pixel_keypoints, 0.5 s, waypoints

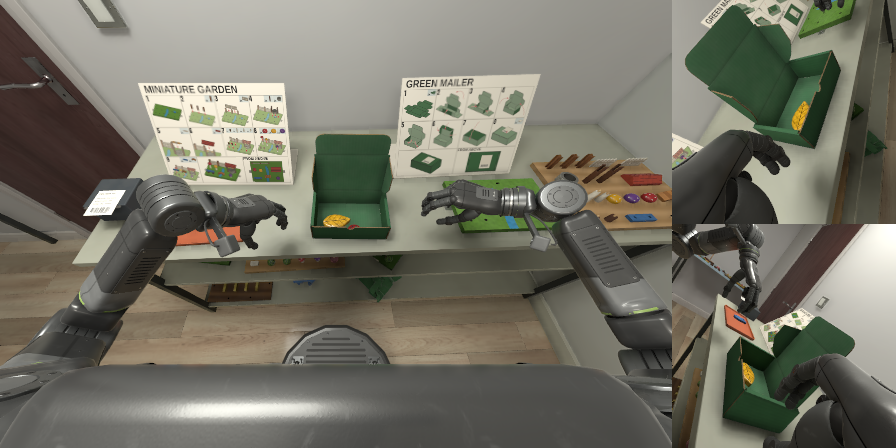R 245 -21 560, -47 33 82, -81 -52 -26, 36, tips 14 21 124, 24 73 126, 6 72 125, -10 40 66, -22 39 60. L -162 24 534, 0 55 84, -68 62 -40, 64, tips 15 -7 124, 24 -86 125, 6 -86 125, -10 -40 66, -21 -39 60. Base. Head 0 55. Camera 1382, 0 -55 -84

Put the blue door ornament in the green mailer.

R644455500605496502587476498t500501500m500500500r500500500l500500500 L342437625353494615383475591t500500500i500499500m500500500r500500500l500500500 B500500500
